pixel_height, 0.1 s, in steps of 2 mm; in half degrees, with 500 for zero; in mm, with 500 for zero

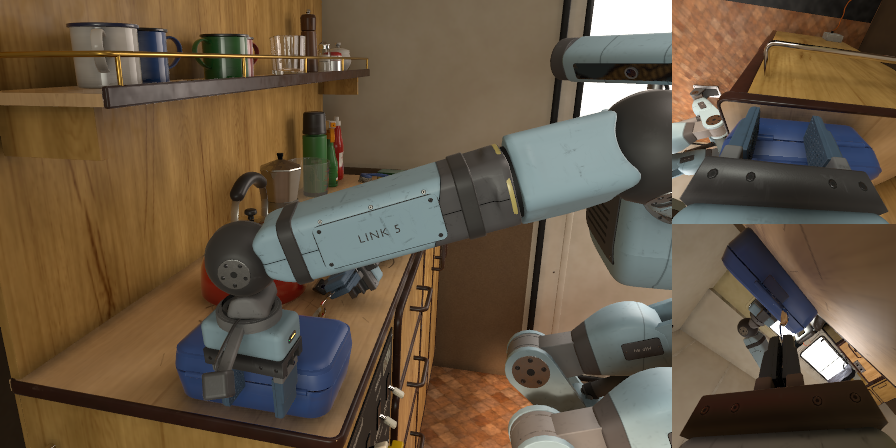R 3 349 793, -35 13 -93, 53 84 -9, 3. L -90 364 527, 3 99 10, -94 0 33, 56. Camera 1212, 0 29 96, 100 0 0

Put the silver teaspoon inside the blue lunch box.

R336285432505497513497 L255391424500498500500
